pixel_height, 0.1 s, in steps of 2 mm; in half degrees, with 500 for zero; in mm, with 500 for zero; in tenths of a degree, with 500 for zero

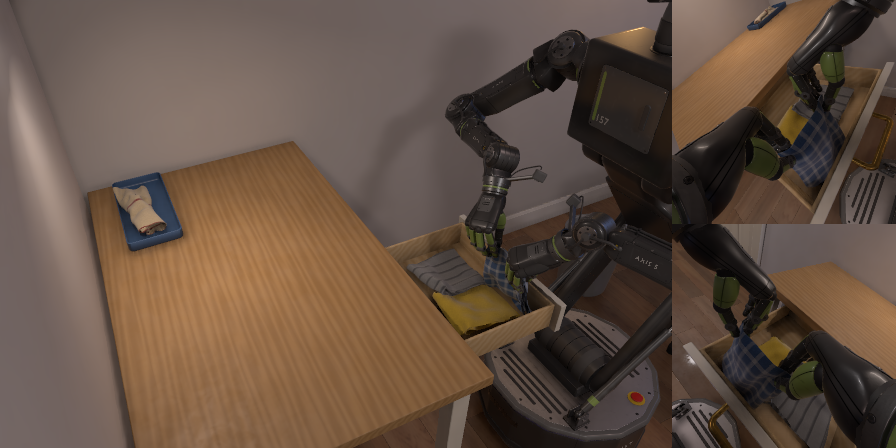R 346 862 1010, 21 96 -16, -68 2 -74, 0, tips 14 35 125, 19 50 125, 4 50 125, -13 47 121, -28 49 109. L 382 860 919, 5 97 24, 99 -1 -15, 1, tips 15 -29 124, 21 -45 124, 4 -45 125, -13 -47 122, -28 -49 109. Base. Camera 1672, -2 60 80, 100 4 0

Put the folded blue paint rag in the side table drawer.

R489253403499499502499t504520493i500488495m500494497r500500500l500500500 L515279403499502502499t502481494i499509497m501504498r500499499l500500500 B500500500
